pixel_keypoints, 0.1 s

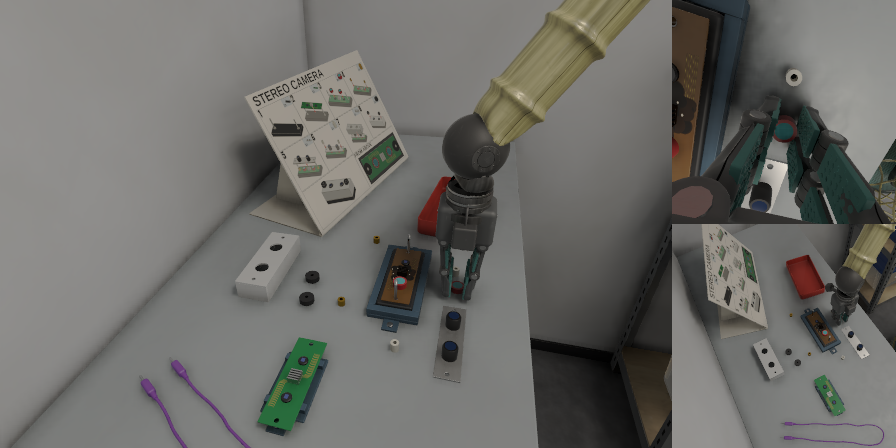R 198 91 717, 5 84 54, 96 12 -27, 19. Camera 498, -5 -84 -54

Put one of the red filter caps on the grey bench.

R628494505609585504631589506
